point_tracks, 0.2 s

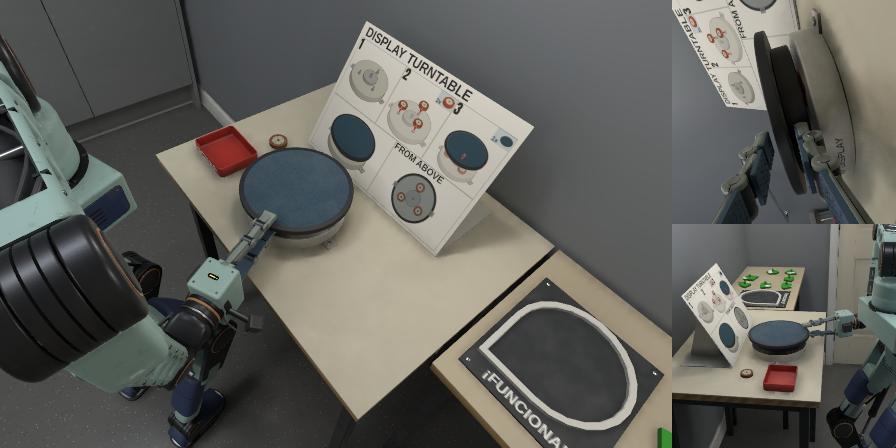R -130 7 779, 43 -69 59, -8 62 78, 26. Base. Camera 696, 8 -61 -79
0: (227.8, 275.9, 0.709)
1: (264.4, 219.1, 0.761)
2: (265.5, 234.0, 0.797)
base: (0.000, 0.000, 0.000)

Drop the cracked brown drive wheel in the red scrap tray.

0: (227.1, 276.7, 0.707)
1: (263.8, 219.8, 0.760)
2: (265.0, 234.8, 0.796)
